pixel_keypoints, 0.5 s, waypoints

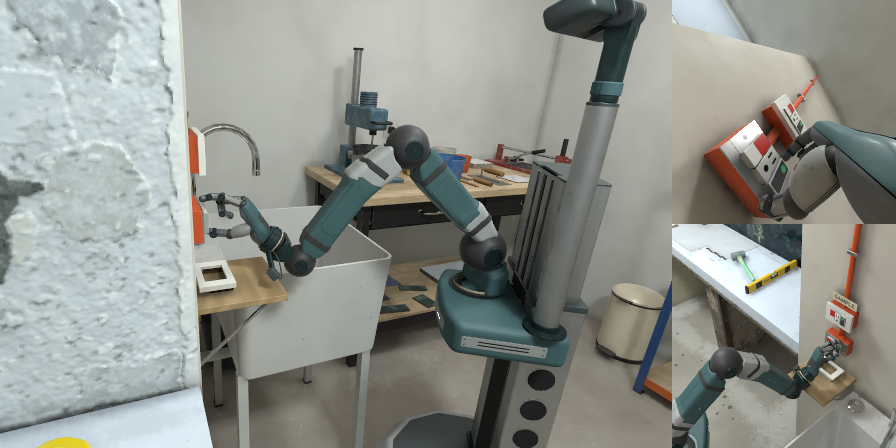R -276 -20 883, -98 -2 -18, 9 -93 -35, 36, tips 15 12 124, 15 81 125, 7 44 69. Base. Camera 437, 6 -94 -33

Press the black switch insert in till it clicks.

R435479504378493503379460506t500500500i500500500m499499505 B500500500
